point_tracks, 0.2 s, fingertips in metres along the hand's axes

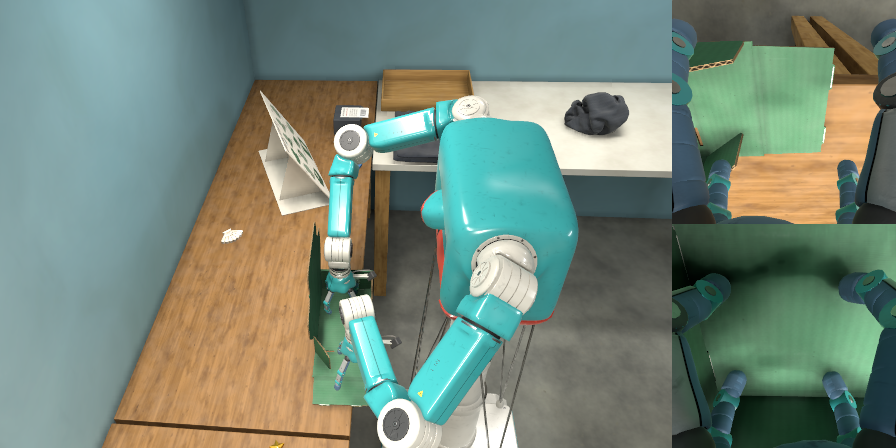R 20 225 1636, 6 73 68, -74 49 -46, 90, tips 0 -51 123, 52 0 123, 0 52 123, -51 0 124. L 59 357 1374, 6 76 65, 65 47 -60, 126, tips 0 73 123, 73 0 123, 0 -72 123, -73 0 123. Base. Camera 2102, -4 -74 -67
0: (339.4, 272.0, 1.555)
1: (355.2, 289.1, 1.662)
2: (327.9, 310.0, 1.610)
3 thumb: (0.000, -0.051, 0.123)
4 index: (0.052, 0.000, 0.123)
5 middle: (0.000, 0.052, 0.123)
6 ring: (-0.051, 0.000, 0.124)
10: (357.3, 337.1, 1.296)
11: (379.5, 386.2, 1.331)
12: (339.3, 349.6, 1.418)
13 thumb: (0.000, 0.073, 0.123)
14 index: (0.073, 0.000, 0.123)
15 middle: (0.000, -0.072, 0.123)
16 ring: (-0.073, 0.000, 0.123)
base: (0.000, 0.000, 0.000)

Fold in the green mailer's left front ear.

0: (338.4, 274.9, 1.562)
1: (358.4, 288.7, 1.673)
2: (326.0, 314.6, 1.616)
4 index: (0.053, 0.000, 0.123)
5 middle: (0.000, 0.074, 0.120)
6 ring: (-0.050, 0.000, 0.124)
10: (356.9, 340.9, 1.303)
11: (378.9, 389.2, 1.340)
12: (338.6, 352.4, 1.425)
13 thumb: (0.000, 0.072, 0.123)
15 middle: (0.000, -0.073, 0.124)
